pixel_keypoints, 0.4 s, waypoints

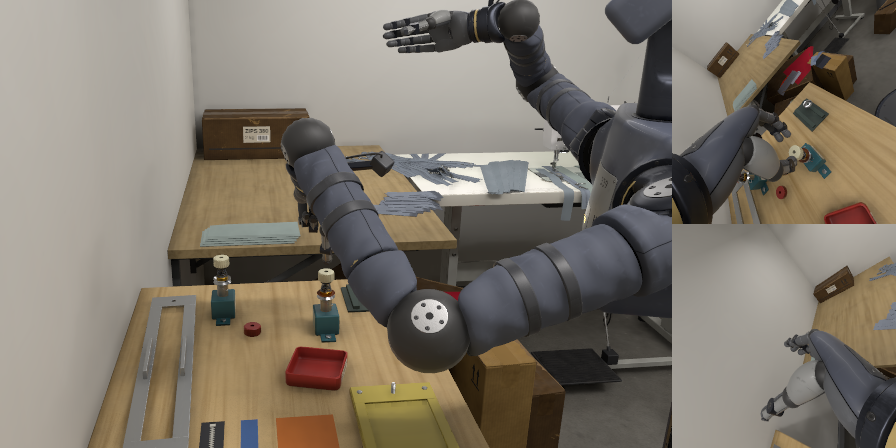R 117 -367 1299, -97 22 -14, -20 -29 94, 96, tips 15 -12 123, 21 106 124, 4 106 125, -13 107 122, -28 104 102. L -11 42 1095, -1 94 34, -15 33 -93, 31, tips 15 -25 124, 23 -71 125, 6 -72 125, -10 -40 66, -21 -39 60. Base. Camera 545, 1 -94 -33

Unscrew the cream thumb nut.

R620193500 L489458512481573512497555511t499502501i500500500m500500500r500500500l500500500 B500500500
